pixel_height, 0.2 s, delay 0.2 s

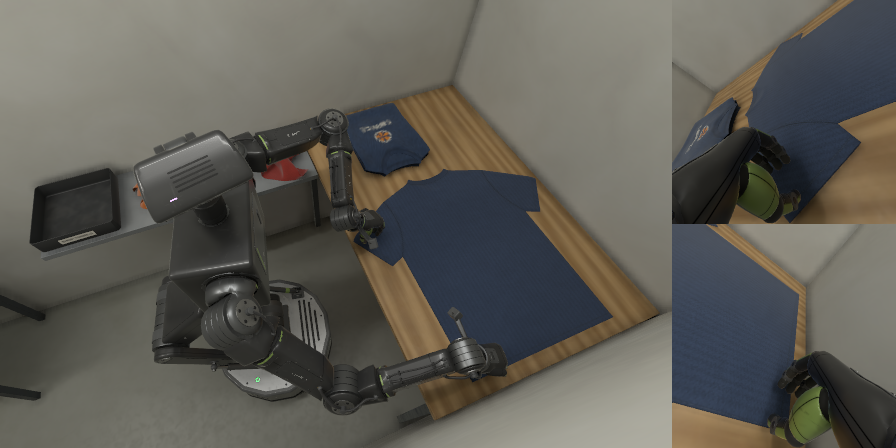R 379 994 191, -1 100 -1, 99 1 16, 36, tips 15 22 124, 21 72 125, 4 73 125, -12 73 122, -28 75 109. L 108 993 580, 0 100 1, -77 0 -63, 35, tips 15 -22 124, 21 -72 125, 4 -72 125, -12 -73 122, -27 -75 109. Base. Camera 1042, -1 84 53, 100 1 0

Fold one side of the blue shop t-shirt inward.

R476360026501500500501t500500500i500500500m500500500r500500500l500500500 L370239026500500500501t500500500i500500500m500500500r500500500l500500500 B500500500
